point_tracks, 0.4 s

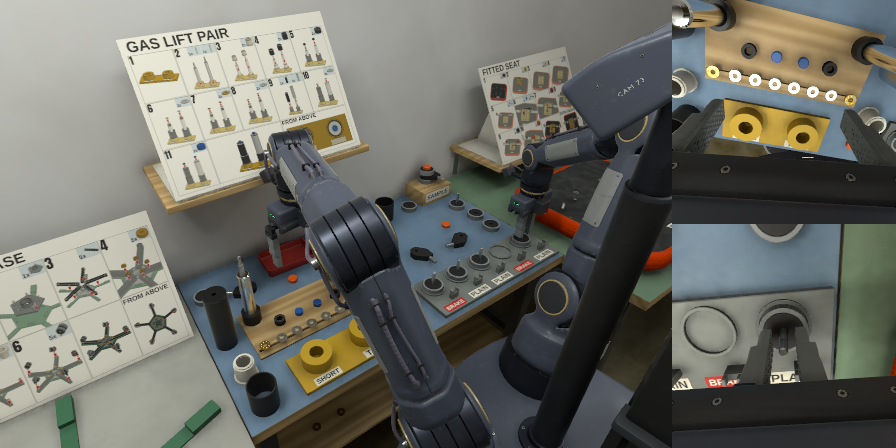R 511 19 1170, 4 83 56, 84 -33 42, 21. L -72 51 897, 4 83 56, 77 -39 51, 110. Base. Camera 1507, -4 -82 -56
0: (531.4, 191.7, 1.102)
1: (517.0, 232.3, 1.161)
2: (526.8, 227.3, 1.179)
10: (295.3, 197.9, 0.829)
11: (325.0, 234.7, 0.930)
12: (274.6, 260.5, 0.864)
base: (0.000, 0.000, 0.000)

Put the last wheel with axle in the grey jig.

0: (533.2, 184.0, 1.090)
1: (518.6, 225.4, 1.149)
2: (528.5, 220.4, 1.167)
10: (295.3, 197.9, 0.829)
11: (325.1, 234.7, 0.929)
12: (274.6, 260.4, 0.863)
